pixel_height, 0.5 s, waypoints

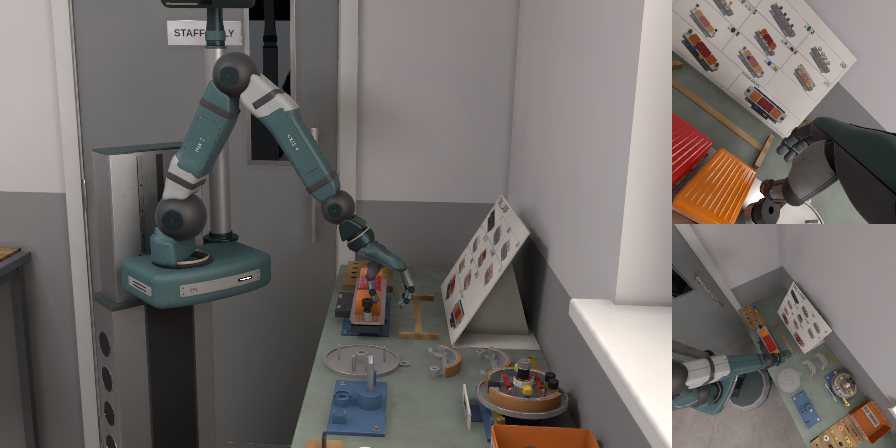R 120 550 1597, -1 100 1, 98 1 -18, 42, tips 20 20 124, 24 77 125, 6 77 126. Base. Camera 627, 0 23 97, 100 -1 0

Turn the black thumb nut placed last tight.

R376301076500505500507t491492500i500500500m500500500 B500500500
